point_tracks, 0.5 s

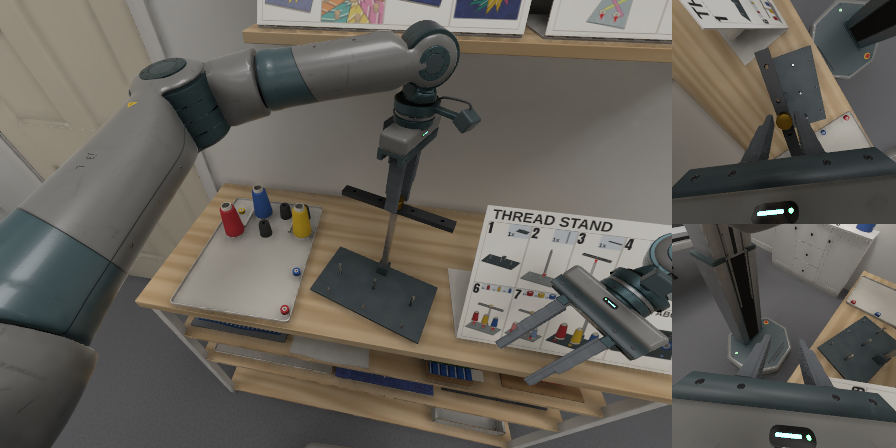R 295 219 456, -72 65 26, -36 -66 66, 49. L 124 -48 568, 0 71 71, -62 56 -55, 38. Base. Head 6 45. Camera 625, 0 -70 -71
0: (587.7, 317.0, 0.425)
1: (534.8, 380.2, 0.434)
2: (501.4, 338.6, 0.479)
10: (407.1, 145.4, 0.483)
11: (389.1, 206.5, 0.552)
12: (403.5, 191.8, 0.584)
base: (0.000, 0.000, 0.000)
head: (0.104, 0.786)

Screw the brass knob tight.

0: (587.8, 317.0, 0.425)
1: (534.9, 380.3, 0.434)
2: (501.6, 338.7, 0.479)
10: (407.0, 145.3, 0.483)
11: (406.3, 206.9, 0.551)
12: (386.8, 191.3, 0.585)
